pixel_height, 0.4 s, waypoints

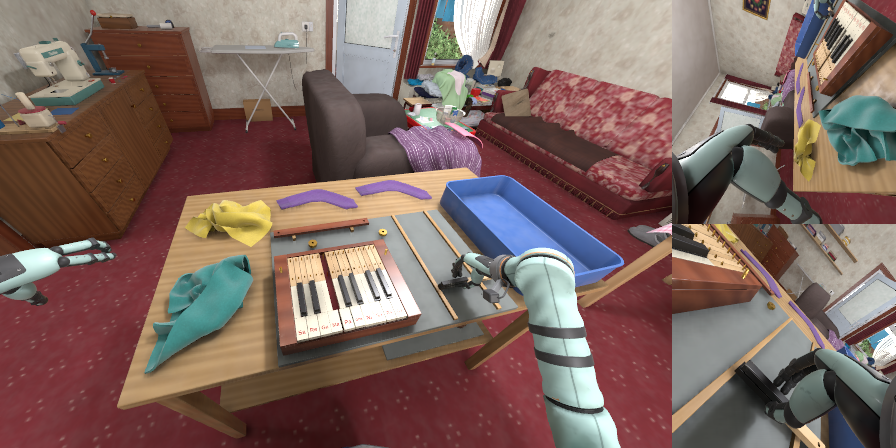R 336 506 345, -1 100 6, -23 -6 97, 19, tips 12 23 104, 20 55 105, 5 55 105. L -398 334 219, -20 87 46, -64 24 -73, 81, tips 13 10 103, 18 -89 104, 3 -90 105. Base. Head -12 33. Camera 548, 3 69 73, 100 -4 0

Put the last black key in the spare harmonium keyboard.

R461278042500500500486t501507500i498493500m498493500 Lt500500500i500500500m500500500 E501500
